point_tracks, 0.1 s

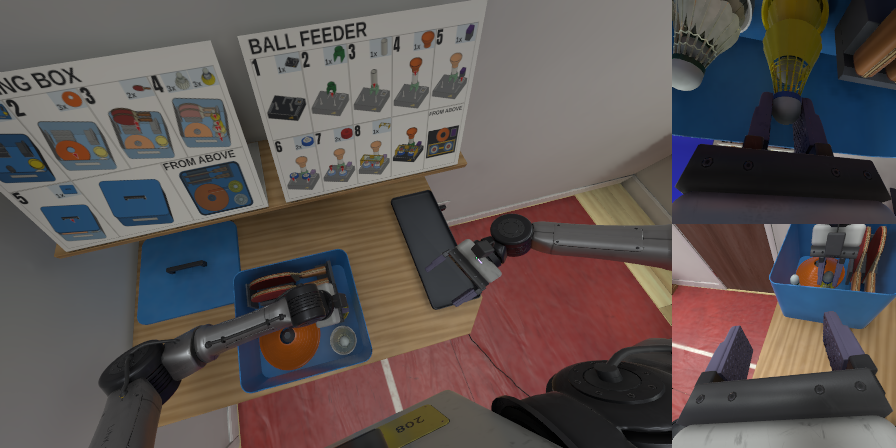R 241 134 551, -75 63 17, -56 -76 33, 78. L 10 220 673, 44 27 86, -23 -89 39, 25. Base. Head -21 67. Camera 1654, 0 -40 -92
0: (488.8, 250.0, 0.530)
1: (458.5, 301.7, 0.535)
2: (427.7, 265.1, 0.567)
10: (316.8, 304.1, 0.569)
11: (336.8, 295.2, 0.681)
12: (340.6, 312.0, 0.664)
base: (0.000, 0.000, 0.000)
head: (-0.359, 1.162)

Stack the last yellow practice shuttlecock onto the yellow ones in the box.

0: (488.9, 250.0, 0.530)
1: (458.5, 301.8, 0.535)
2: (427.7, 265.1, 0.567)
10: (317.2, 304.7, 0.581)
11: (336.9, 296.4, 0.693)
12: (340.4, 311.6, 0.676)
